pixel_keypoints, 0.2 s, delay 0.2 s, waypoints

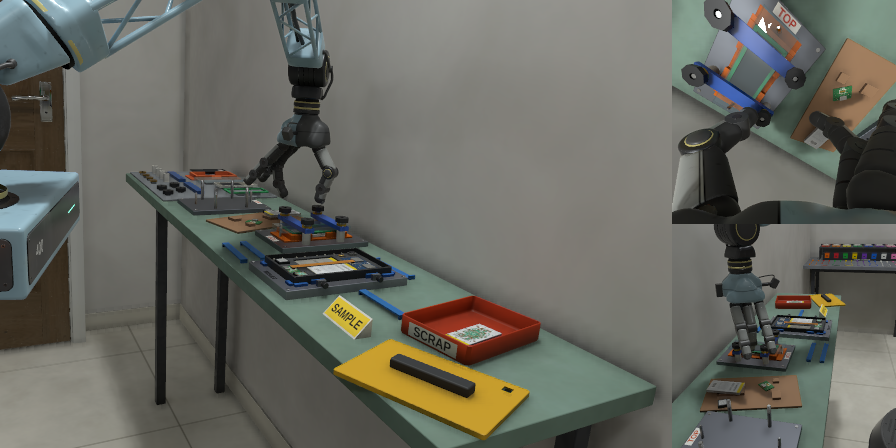R -80 -76 1399, -8 97 23, -90 -17 40, 71, tips 0 -48 176, 30 125 157, 0 46 178, -30 124 157. Camera 360, 8 -97 -23

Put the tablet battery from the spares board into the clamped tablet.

R462370523479449531439442514t500500500i500500500m500500500r500500500
